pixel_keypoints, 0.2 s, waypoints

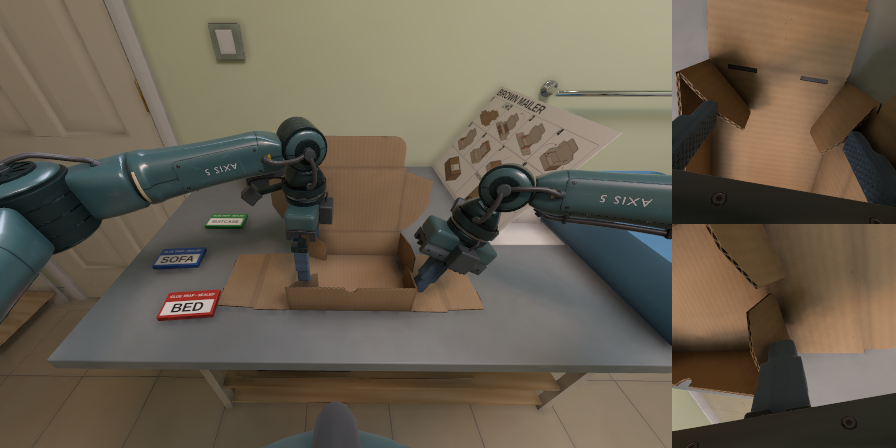R 150 106 466, -40 75 52, 91 36 19, 0. L -50 51 497, 0 79 62, 8 -62 78, 108. Base. Head 0 38. Camera 416, 0 -79 -61

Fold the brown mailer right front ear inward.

R612523498565595489576601491 L468468517478513516466587508 B500500500
